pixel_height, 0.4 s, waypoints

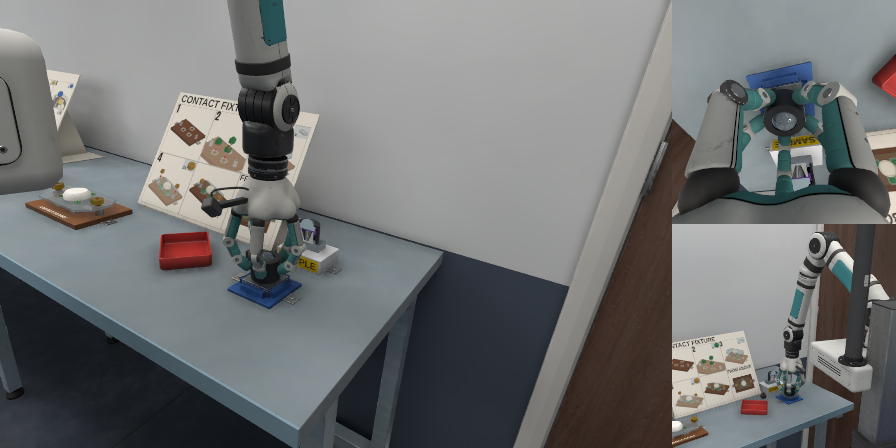R -90 318 592, 0 100 0, 11 0 99, 45, tips 0 -30 146, 29 -10 146, 18 25 146, -17 25 146, -29 -9 146. Base. Camera 370, 3 38 93, 100 -8 0

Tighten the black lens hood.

R265261052500597501485t500507498i489504496m494492496r506490496l510503496 B501500500
